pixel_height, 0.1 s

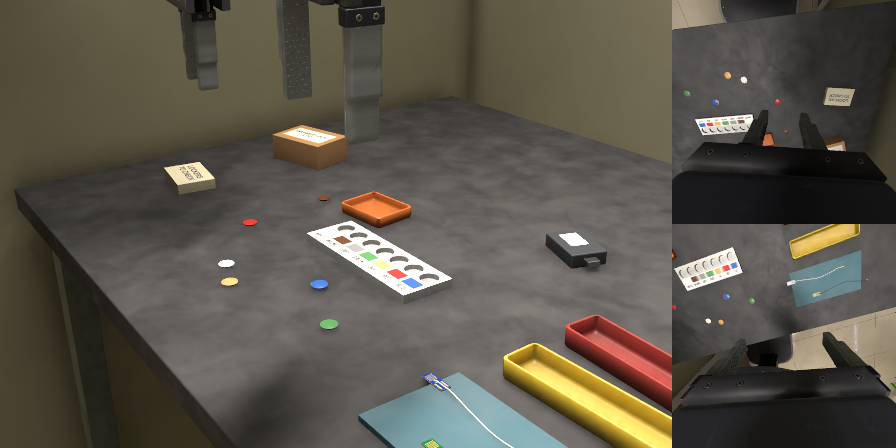R -11 153 567, 0 100 0, 38 0 -93, 110. L -153 211 912, -1 100 0, -38 0 93, 44. Camera 393, -1 40 92, 100 3 0

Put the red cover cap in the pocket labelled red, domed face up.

R325099240 L222120127500500499485
